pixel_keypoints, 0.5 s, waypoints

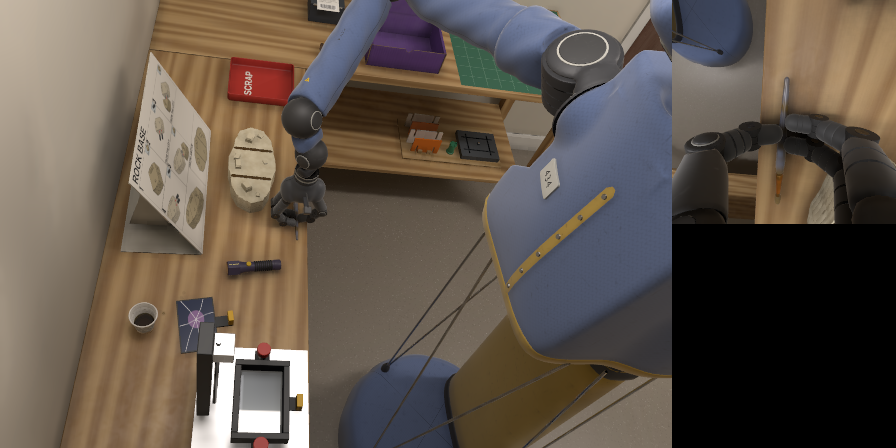R -107 -11 1606, -19 58 79, -98 -4 -21, 1, tips 0 -13 159, 15 10 160, -15 11 160. Base. Camera 1290, 18 -58 -79

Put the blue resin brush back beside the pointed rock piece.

R465451500465493501454492500t500495500i500504500m500504500 B500500500
